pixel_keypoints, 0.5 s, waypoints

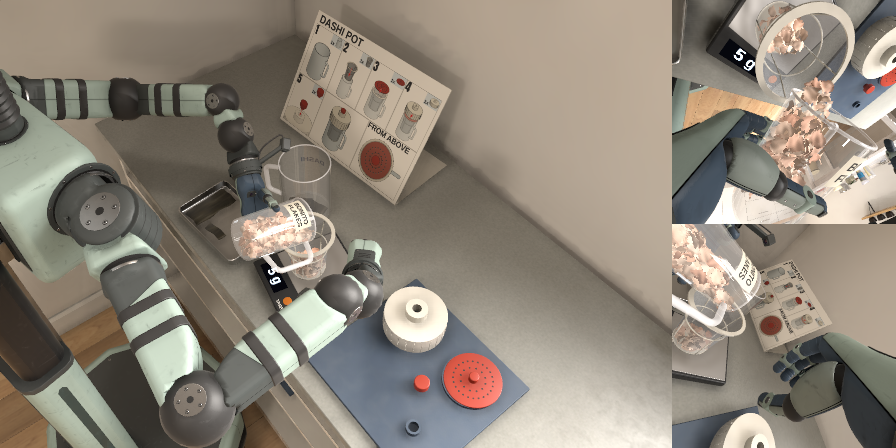R 39 82 1095, 3 40 92, 13 -91 39, 26, tips 13 20 105, 18 59 106, 3 59 106, -10 59 102. L -117 5 1167, 46 61 -64, 14 -77 -63, 80, tips 12 7 104, 18 -87 105, 3 -84 105, -11 -83 102. Base. Camera 1130, 0 -62 -78

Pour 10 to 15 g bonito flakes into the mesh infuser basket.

R519530499517588498522547500t500500500i500500500m500500500r500500500 L413447500438476504435527496t501467502i500516503m500511500r500505501 B500500500
